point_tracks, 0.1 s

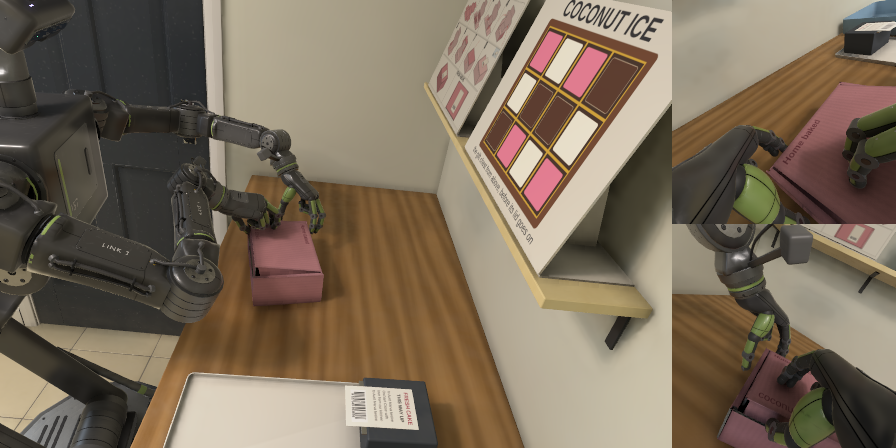R -192 6 1130, 14 67 73, 96 -26 6, 46, tips 15 20 124, 23 78 125, 7 83 126, -10 40 67, -22 39 60. L -103 0 1204, -19 96 21, -94 -24 23, 83, tips 15 3 124, 24 -92 126, 6 -97 126, -10 -40 66, -21 -39 59. Base. Camera 706, 10 -85 -51
0: (243.7, 190.3, 1.043)
1: (244.3, 229.1, 1.128)
2: (270.4, 222.1, 1.132)
3: (0.015, 0.020, 0.124)
4: (0.023, 0.078, 0.125)
5: (0.007, 0.083, 0.126)
6: (-0.010, 0.040, 0.067)
7: (-0.022, 0.039, 0.060)
10: (304.3, 178.4, 1.179)
11: (278.2, 218.3, 1.216)
12: (314.2, 227.8, 1.192)
13: (0.015, 0.003, 0.124)
14: (0.024, -0.092, 0.126)
15: (0.006, -0.097, 0.126)
16: (-0.010, -0.040, 0.066)
17: (-0.021, -0.039, 0.059)
base: (0.000, 0.000, 0.000)

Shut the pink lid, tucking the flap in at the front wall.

0: (244.8, 196.7, 1.053)
1: (245.2, 234.6, 1.137)
2: (269.5, 228.6, 1.141)
3: (0.016, 0.020, 0.124)
5: (0.006, 0.075, 0.125)
7: (-0.021, 0.039, 0.060)
10: (304.1, 179.1, 1.178)
11: (278.0, 218.8, 1.216)
12: (313.5, 228.5, 1.191)
14: (0.024, -0.090, 0.126)
